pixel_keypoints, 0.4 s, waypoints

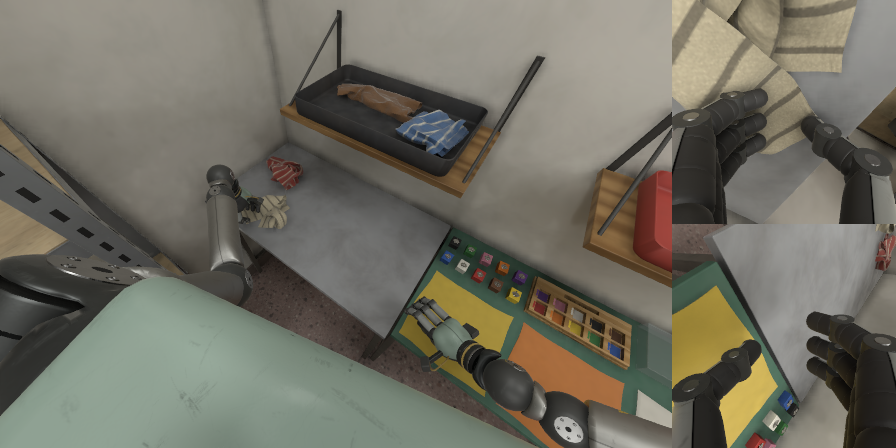R 222 245 646, -36 -17 92, -39 -87 -31, 40, tips 0 -30 145, 23 28 147, 0 28 147, -23 28 146. L -334 -40 941, 5 43 90, -25 88 -40, 30, tips 0 24 145, 23 -23 146, 0 -23 146, -23 -23 146. Base. Head 23 54. Camera 767, 0 -58 -81

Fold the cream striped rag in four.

R618678500585650502579621498t500500500i500500500m500500500r500500500 L402456511411492502416476507t500500500i500500500m500500500r500500500 B500500500 E499500
